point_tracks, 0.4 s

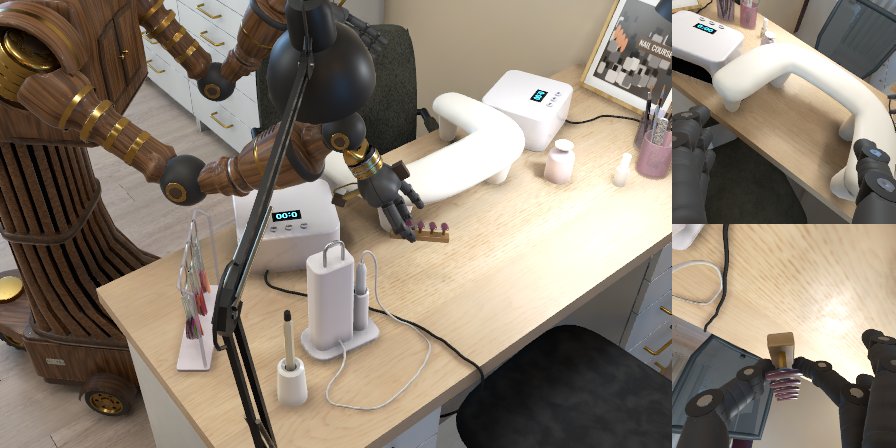R 136 9 1382, 53 73 44, 6 -54 84, 15, tips 0 -17 145, 23 77 146, 0 15 147, -23 77 146. L 67 -393 1706, 72 69 2, -37 41 -84, 126, tips 0 76 145, 23 -74 147, 0 -74 147, -23 -74 147. Camera 1041, 0 -76 -64
0: (375.8, 179.4, 1.329)
1: (408.3, 233.1, 1.367)
2: (407.8, 222.8, 1.396)
3: (0.000, -0.017, 0.145)
4: (0.023, 0.077, 0.146)
5: (0.000, 0.015, 0.147)
6: (-0.023, 0.077, 0.146)
10: (326.5, 16.2, 1.704)
11: (353.2, 59.5, 1.645)
12: (374.5, 45.8, 1.767)
13: (0.000, 0.076, 0.145)
14: (0.023, -0.074, 0.147)
15: (0.000, -0.074, 0.147)
16: (-0.023, -0.074, 0.147)

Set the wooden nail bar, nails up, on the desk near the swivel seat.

0: (386.9, 197.6, 1.346)
1: (420.0, 247.6, 1.389)
2: (420.6, 241.0, 1.405)
3: (0.000, -0.009, 0.142)
5: (0.000, 0.001, 0.141)
10: (326.5, 16.5, 1.704)
11: (353.1, 59.7, 1.645)
12: (374.5, 46.1, 1.767)
